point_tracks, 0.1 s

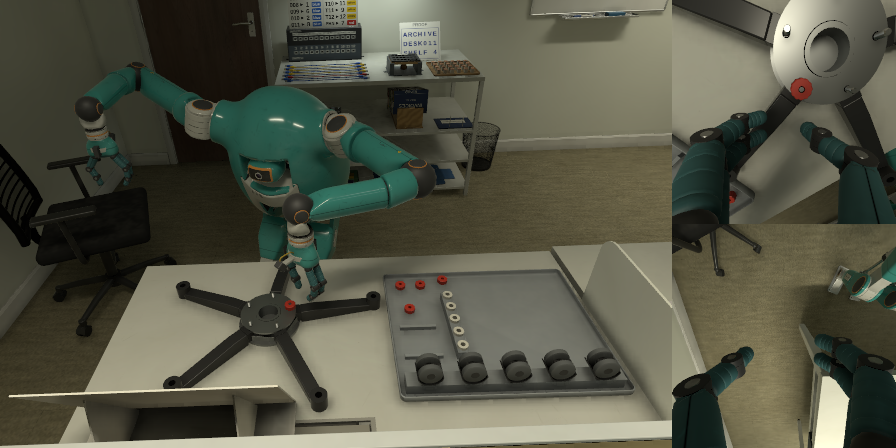R -707 -138 1445, 3 83 56, 100 -5 2, 67, tips 0 -43 145, 12 41 147, -12 42 147. L -77 162 1144, 3 83 56, -72 -37 59, 36, tips 0 27 146, 12 -27 147, -12 -26 147. Base. Camera 872, -3 -82 -56
0: (100.4, 144.5, 1.378)
1: (98.6, 180.1, 1.444)
2: (126.2, 178.8, 1.446)
3: (0.000, -0.043, 0.145)
4: (0.012, 0.041, 0.147)
5: (-0.012, 0.042, 0.147)
10: (301.2, 249.2, 1.077)
11: (297.0, 282.3, 1.161)
12: (312.3, 292.4, 1.128)
13: (0.000, 0.027, 0.146)
14: (0.012, -0.027, 0.147)
15: (-0.012, -0.026, 0.147)
base: (0.000, 0.000, 0.000)

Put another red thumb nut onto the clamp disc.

0: (100.5, 144.4, 1.378)
1: (98.7, 180.0, 1.444)
2: (126.3, 178.8, 1.446)
4: (0.012, 0.042, 0.147)
10: (307.4, 246.9, 1.079)
11: (301.6, 281.1, 1.159)
12: (319.5, 289.1, 1.132)
14: (0.012, -0.026, 0.147)
